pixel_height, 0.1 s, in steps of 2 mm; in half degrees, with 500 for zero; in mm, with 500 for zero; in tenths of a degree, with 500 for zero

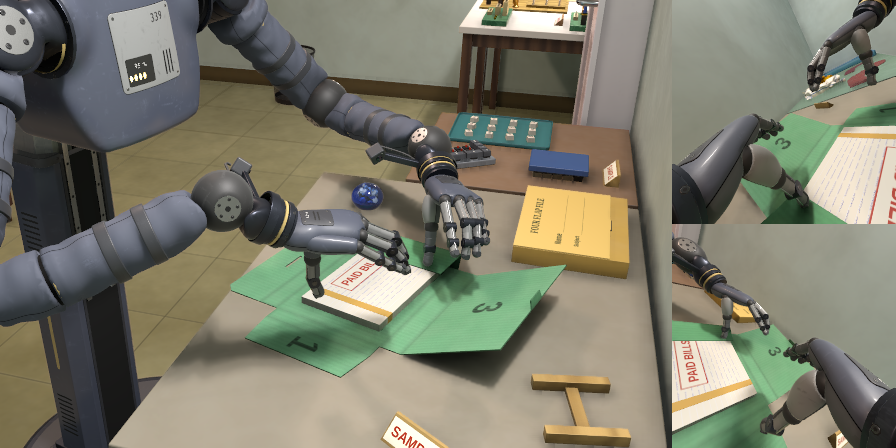R 31 525 894, 37 91 19, 92 -39 10, 96, tips 15 -12 122, 21 102 125, 4 105 125, -12 107 121, -28 103 103. L 163 570 1027, -4 80 -59, -25 57 78, 96, tips 17 10 123, 21 -106 124, 4 -106 125, -12 -107 122, -28 -103 103. Base. Camera 1392, 0 45 89, 100 0 0

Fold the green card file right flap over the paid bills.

R356280436497482488500t500500501i500504499m500501500r500500500l499502499 L442260405498501499500t493505497i500500500r500500499l500499499 B500500500
